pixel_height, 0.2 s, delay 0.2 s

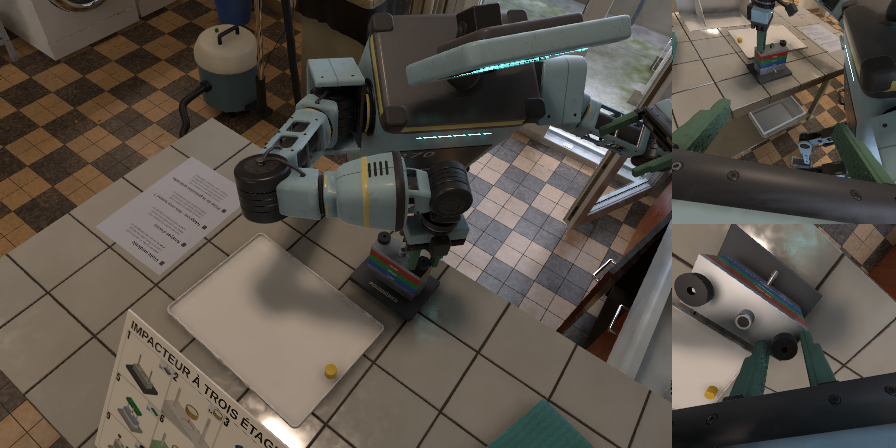R 225 820 568, 0 100 -1, 98 0 18, 35. L 608 664 744, -87 45 -19, -20 3 98, 110. Base. Camera 950, 5 78 62, 100 -6 0

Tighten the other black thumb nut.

R422260130500474500500 L621149286 B500500500
